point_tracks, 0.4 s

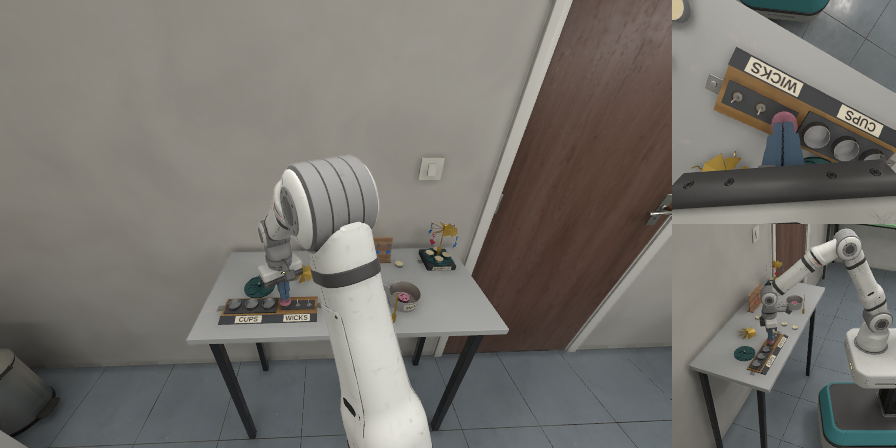R -152 211 754, 0 86 51, -83 29 -48, 1. Camera 625, 0 -85 -52
0: (279.0, 262.5, 0.692)
1: (286.9, 292.5, 0.759)
2: (280.4, 295.4, 0.749)

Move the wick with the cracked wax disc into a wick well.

0: (280.0, 264.0, 0.696)
1: (287.7, 293.8, 0.762)
2: (281.3, 296.6, 0.752)
